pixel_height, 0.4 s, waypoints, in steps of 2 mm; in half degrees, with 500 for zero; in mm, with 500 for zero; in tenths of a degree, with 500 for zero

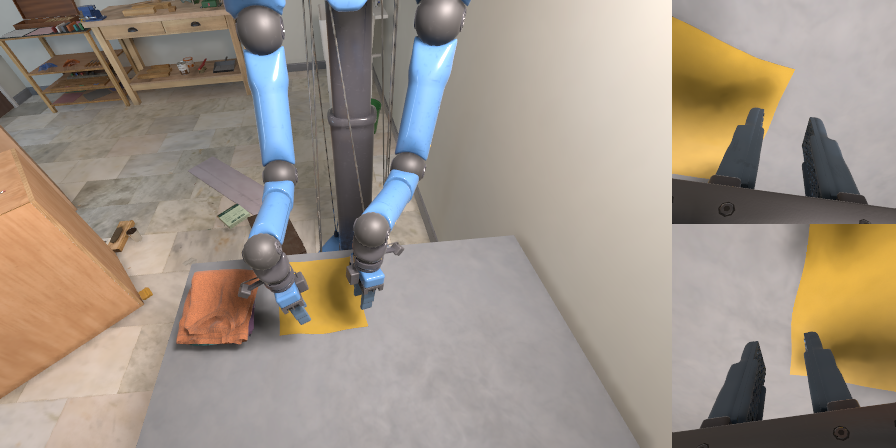R -129 712 364, 24 97 -11, -32 19 93, 34. L 24 720 403, -9 98 -17, 34 -13 -93, 34. Base. Camera 1643, -5 73 68, 100 6 0

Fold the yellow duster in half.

R287322424520533517500 L355316425517533493500 B500500500
